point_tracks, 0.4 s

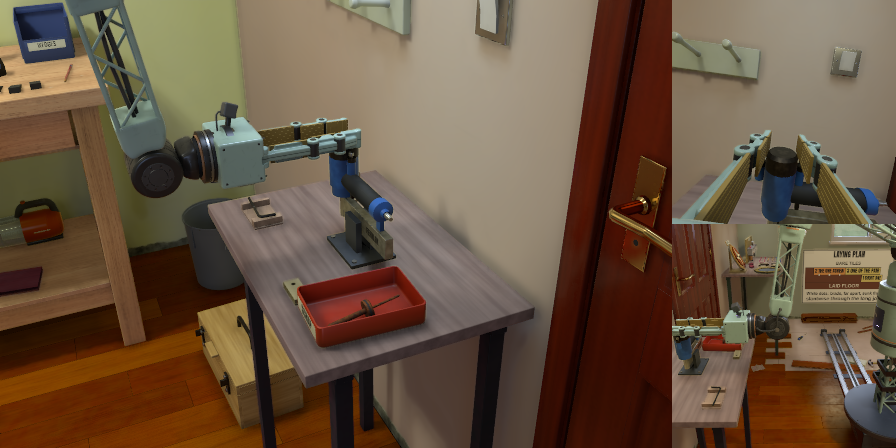R 10 -163 1257, 92 -20 33, 38 44 -81, 49. Base. Camera 672, -3 -87 -48
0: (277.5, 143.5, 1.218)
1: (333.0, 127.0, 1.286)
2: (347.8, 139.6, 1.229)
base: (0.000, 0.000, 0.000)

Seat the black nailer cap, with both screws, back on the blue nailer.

0: (278.2, 151.3, 1.224)
1: (333.5, 135.6, 1.293)
2: (348.0, 148.2, 1.237)
